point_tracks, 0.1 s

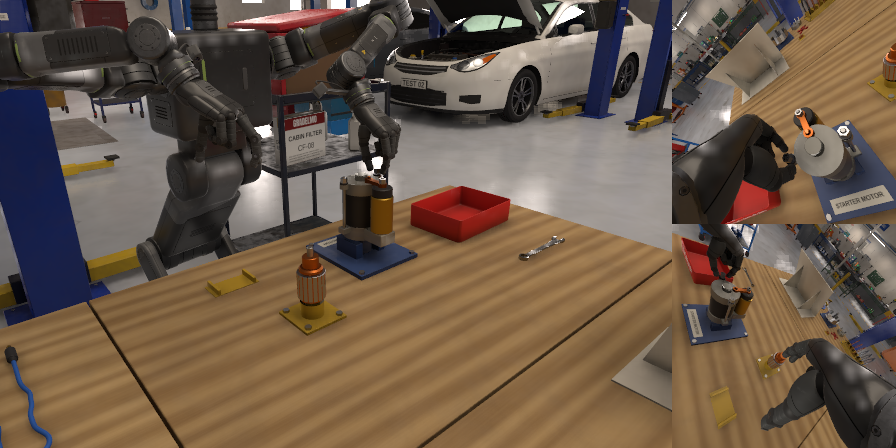R -195 -120 894, 2 92 39, 97 8 -22, 93, tips 15 -7 124, 23 101 125, 6 101 126, -10 40 66, -21 39 60. L 90 -127 1110, 2 92 40, -71 -27 65, 10, tips 15 -29 124, 15 -65 125, 7 -43 70, -10 -41 63, -22 -40 56. Base. Camera 1312, -2 -92 -39
0: (218.9, 87.1, 0.847)
1: (197.3, 154.3, 0.906)
2: (255.8, 157.3, 0.881)
3: (0.015, -0.007, 0.124)
4: (0.023, 0.101, 0.125)
5: (0.006, 0.101, 0.126)
6: (-0.010, 0.040, 0.066)
7: (-0.021, 0.039, 0.060)
10: (376.3, 111.6, 1.062)
11: (370.3, 164.6, 1.120)
12: (380.6, 167.2, 1.100)
13: (0.015, -0.029, 0.124)
14: (0.015, -0.065, 0.125)
15: (0.007, -0.043, 0.070)
16: (-0.010, -0.041, 0.063)
17: (-0.022, -0.040, 0.056)
base: (0.000, 0.000, 0.000)

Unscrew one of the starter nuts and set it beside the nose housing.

0: (219.0, 86.7, 0.847)
1: (197.4, 154.0, 0.906)
2: (255.8, 156.9, 0.881)
3: (0.015, -0.008, 0.124)
6: (-0.010, 0.040, 0.067)
10: (376.8, 111.5, 1.064)
11: (373.2, 164.1, 1.123)
12: (379.1, 167.6, 1.097)
13: (0.016, -0.030, 0.124)
14: (0.015, -0.064, 0.125)
15: (0.007, -0.043, 0.072)
16: (-0.010, -0.041, 0.065)
17: (-0.021, -0.040, 0.058)
